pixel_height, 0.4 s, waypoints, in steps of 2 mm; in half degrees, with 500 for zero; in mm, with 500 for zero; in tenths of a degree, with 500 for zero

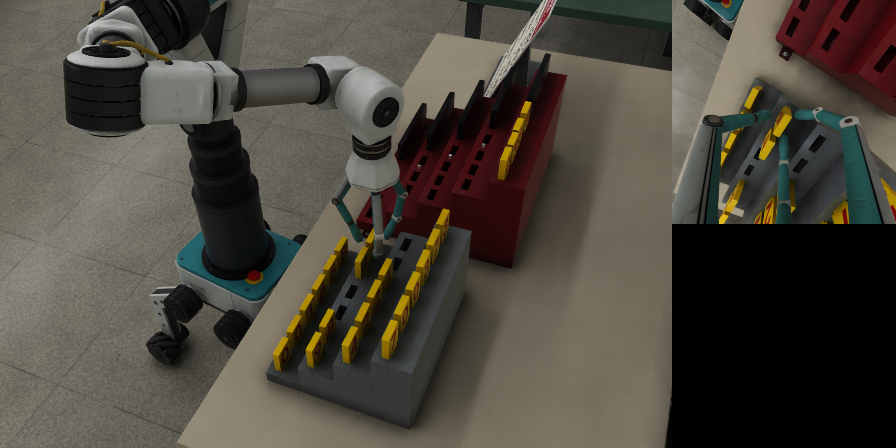R 19 894 876, 0 100 0, 92 0 -40, 39, tips 0 -26 199, 22 13 200, -23 13 200. Base. Camera 1772, -4 70 72, 100 5 0

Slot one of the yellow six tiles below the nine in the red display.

R373239439500501499482t500507501i491495500m509495500 B500500500
